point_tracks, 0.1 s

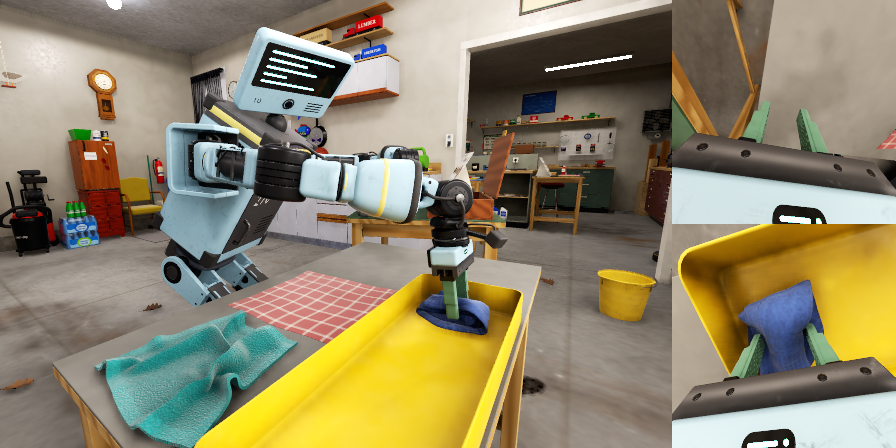R 236 157 617, 13 99 9, -59 15 -79, 58. L 235 -19 1125, -3 99 11, -58 8 -81, 39. Base. Camera 302, -2 -98 -18
0: (450.9, 243.6, 0.606)
1: (462.6, 297.7, 0.648)
2: (450.7, 312.0, 0.586)
10: (403.4, 183.4, 1.112)
11: (398.2, 218.2, 1.101)
12: (405.0, 217.2, 1.149)
base: (0.000, 0.000, 0.000)

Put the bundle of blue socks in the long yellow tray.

0: (451.9, 226.9, 0.599)
1: (463.3, 282.7, 0.641)
2: (451.6, 295.5, 0.580)
10: (403.5, 183.4, 1.112)
11: (398.3, 218.2, 1.101)
12: (405.1, 217.2, 1.149)
